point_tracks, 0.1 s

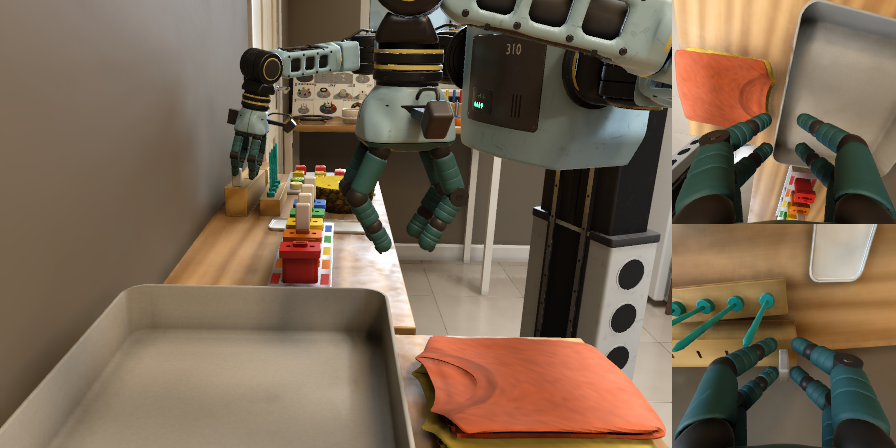R -195 -117 1278, -19 93 30, -9 29 -95, 13, tips 18 -14 131, 19 15 131, -19 14 131, -19 -14 131. L 60 6 551, -1 96 29, -98 4 -17, 25, tips 19 21 131, 19 -21 131, -19 -20 131, -19 21 131. Base. Camera 367, 1 -96 -29
0: (253.1, 113.7, 1.242)
1: (246.5, 167.2, 1.294)
2: (242.9, 170.3, 1.262)
3: (0.018, -0.014, 0.131)
4: (0.019, 0.015, 0.131)
5: (-0.019, 0.014, 0.131)
6: (-0.019, -0.014, 0.131)
10: (405.4, 98.6, 0.516)
11: (375.4, 230.5, 0.548)
12: (422.2, 228.6, 0.555)
13: (0.019, 0.021, 0.131)
14: (0.019, -0.021, 0.131)
15: (-0.019, -0.020, 0.131)
16: (-0.019, 0.021, 0.131)
base: (0.000, 0.000, 0.000)

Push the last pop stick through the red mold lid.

0: (253.4, 113.0, 1.242)
1: (246.4, 166.8, 1.291)
2: (243.6, 169.2, 1.266)
3: (0.018, -0.010, 0.131)
4: (0.019, 0.011, 0.131)
5: (-0.019, 0.009, 0.131)
6: (-0.019, -0.009, 0.131)
10: (405.5, 98.6, 0.516)
11: (375.4, 230.5, 0.548)
12: (422.3, 228.6, 0.555)
13: (0.019, 0.020, 0.131)
14: (0.019, -0.020, 0.131)
16: (-0.019, 0.020, 0.130)
